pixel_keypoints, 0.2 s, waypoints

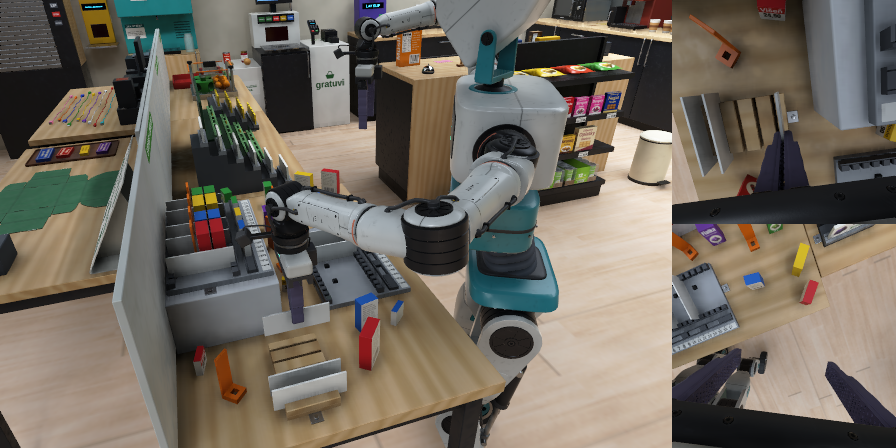R 95 -329 1440, 3 87 49, 22 -48 85, 128. L -79 185 941, 2 87 49, -31 -46 83, 3. Base. Camera 706, -3 -87 -49

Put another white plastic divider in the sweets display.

R530283500 L471529534474598529476605535 B500500500
